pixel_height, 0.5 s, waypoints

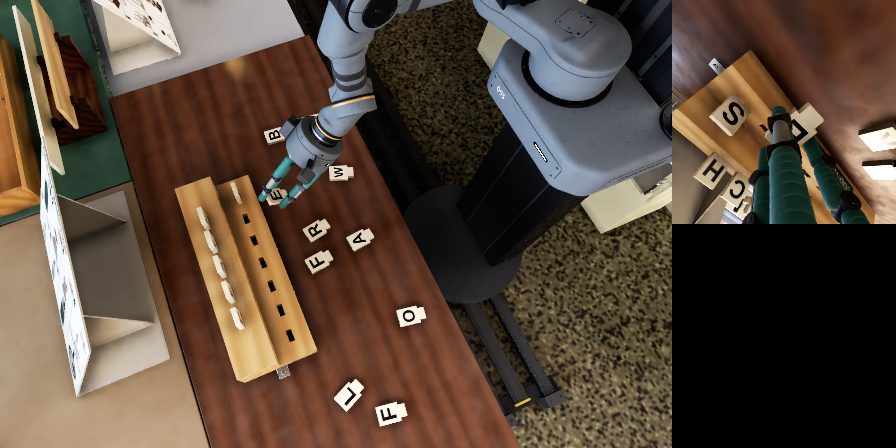R -128 932 445, -55 79 -27, 68 61 41, 42. Base. Camera 1013, 1 93 37, 100 -1 0

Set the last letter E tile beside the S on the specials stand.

R259198103479501536494 B500500500
